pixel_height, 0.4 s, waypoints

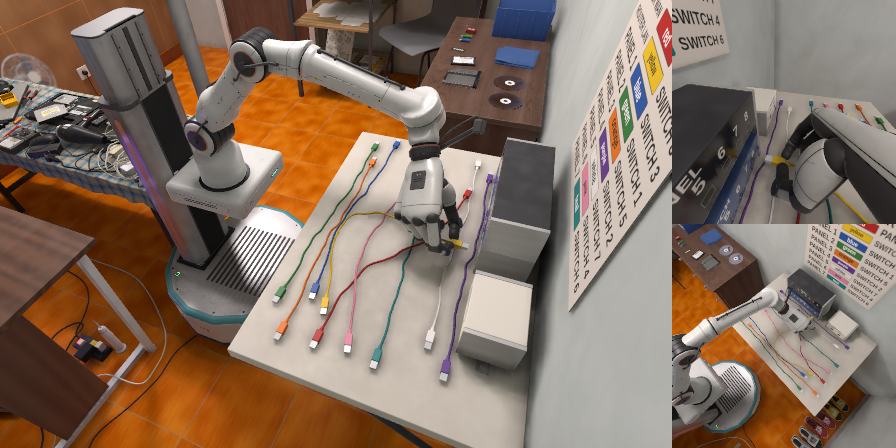R 214 666 549, 43 86 -26, -51 -1 -86, 0, tips 26 51 154, 26 81 157, 9 64 89, -15 62 79, -32 60 72. Base. Camera 698, -4 73 68, 100 5 0

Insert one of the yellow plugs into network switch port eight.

R455245032500497502499t501505498i501495498m500499501r500499501l501500500 B500501500
